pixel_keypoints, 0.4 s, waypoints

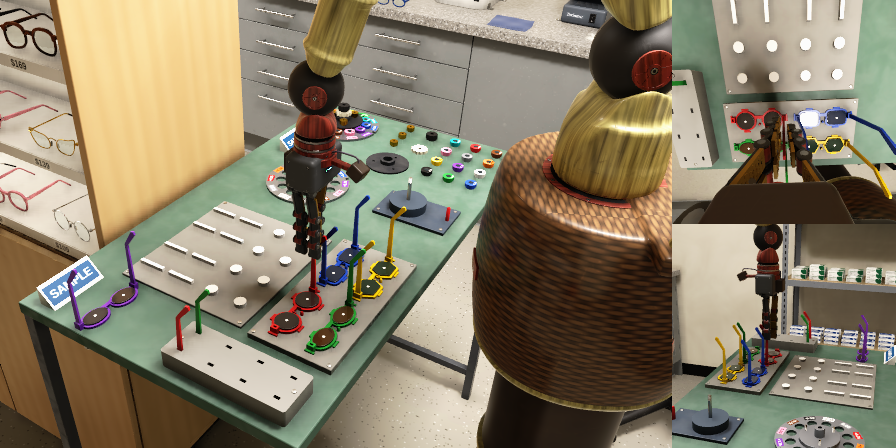R -41 31 1116, -4 83 56, 50 -47 73, 10. Base. Camera 754, 3 -83 -55

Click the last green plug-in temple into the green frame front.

R465394457457500457469485462 B500500500
